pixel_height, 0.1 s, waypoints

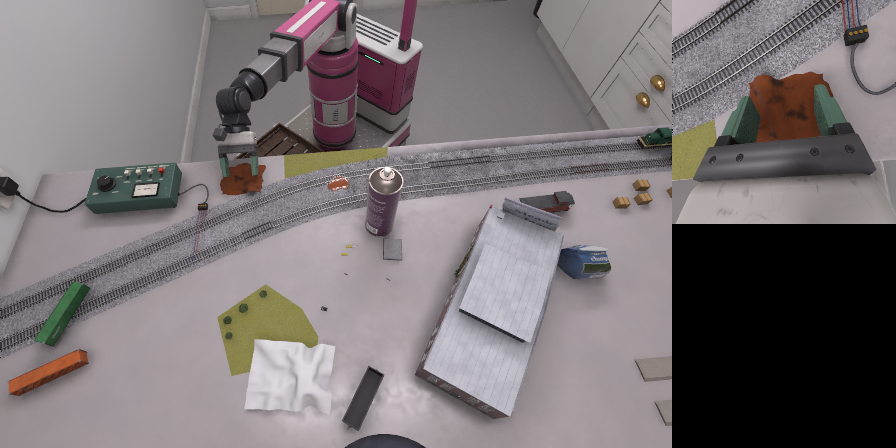R -277 794 638, 4 65 -76, -100 0 -5, 68. Camera 832, -2 86 51, 100 2 0

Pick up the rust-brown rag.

R240172032499500500500
